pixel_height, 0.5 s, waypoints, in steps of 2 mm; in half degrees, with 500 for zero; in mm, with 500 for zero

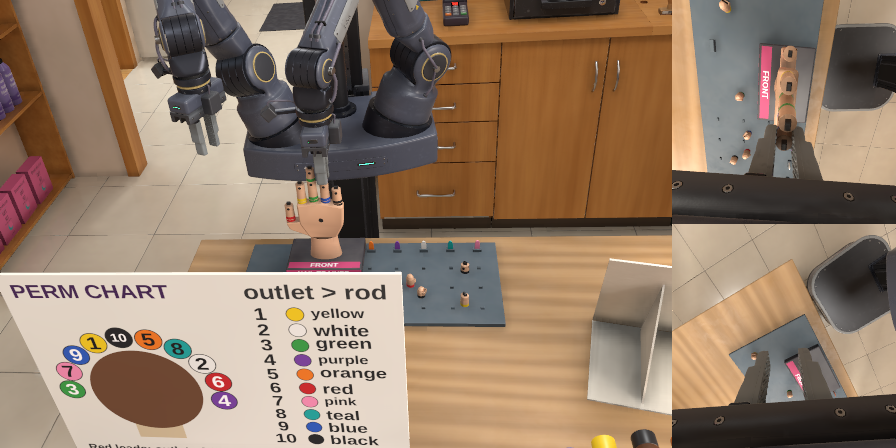R -314 645 1210, 1 100 0, 50 0 87, 29. L -91 712 1168, 0 100 0, 11 0 99, 15. Camera 1737, -5 58 81, 100 9 0

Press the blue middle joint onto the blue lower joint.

R207143546 L321174514500501500514
